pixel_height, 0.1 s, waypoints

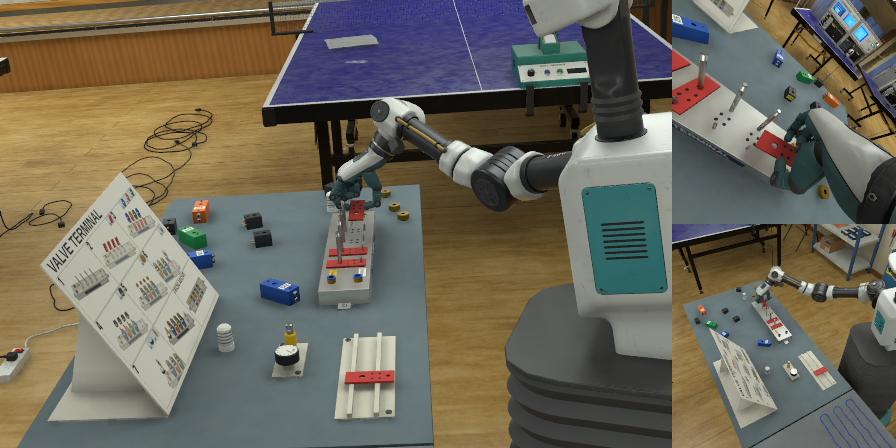R -20 736 1957, -5 100 0, -100 -5 2, 16, tips 17 24 107, 18 67 108, 6 45 65, -10 42 58, -22 41 53. Base. Camera 795, -3 36 93, 100 9 0

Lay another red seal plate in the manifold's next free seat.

R356197087500500500485t499502499i501494498m500500500r500499500l501499501 B500500500
